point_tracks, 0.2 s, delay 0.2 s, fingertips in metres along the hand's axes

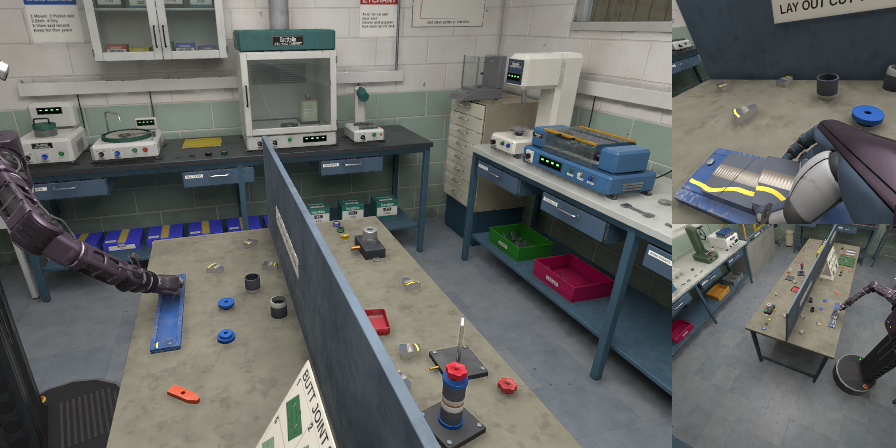R -530 201 1483, -23 37 90, 96 -4 26, 32, tips 12 8 105, 12 69 105, 5 37 53, -9 35 47, -18 35 43. Base. Camera 812, -1 -92 -40
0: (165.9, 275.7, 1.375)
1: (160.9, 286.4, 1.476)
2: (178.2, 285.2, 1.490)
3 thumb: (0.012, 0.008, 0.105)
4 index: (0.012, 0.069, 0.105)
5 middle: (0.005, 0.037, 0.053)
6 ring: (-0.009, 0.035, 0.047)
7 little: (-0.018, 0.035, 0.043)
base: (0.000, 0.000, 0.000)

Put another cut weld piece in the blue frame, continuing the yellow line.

0: (166.4, 277.3, 1.380)
1: (164.1, 287.6, 1.483)
2: (176.2, 286.8, 1.493)
3 thumb: (0.014, 0.028, 0.102)
4 index: (0.014, 0.048, 0.101)
6 ring: (-0.008, 0.035, 0.048)
